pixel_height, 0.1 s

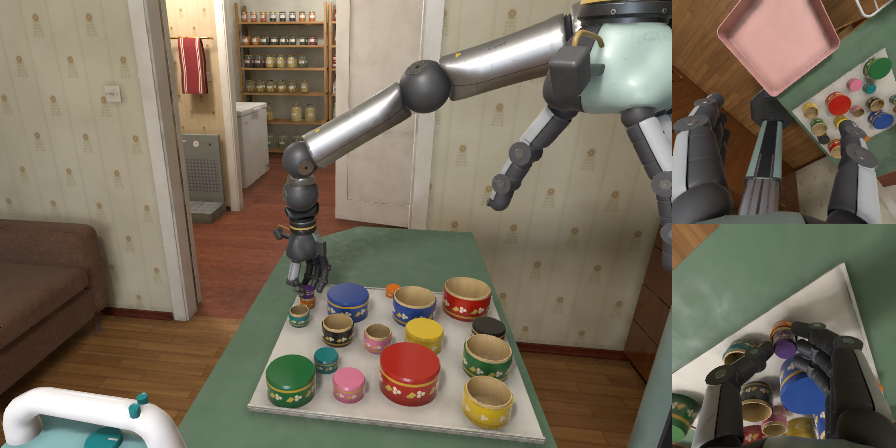R -65 504 907, 4 100 4, 58 -5 81, 23, tips 0 -20 144, 23 17 146, 0 21 147, -23 17 146. L 206 123 345, 0 100 0, -63 0 78, 126, tips 0 76 145, 23 -74 147, 0 -74 147, -23 -74 147. Base. Camera 564, 0 36 93, 100 0 0

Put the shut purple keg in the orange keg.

R306289053500500500485t500504499i500500500m500494498r500500500 L581214441500500500500 B500500500
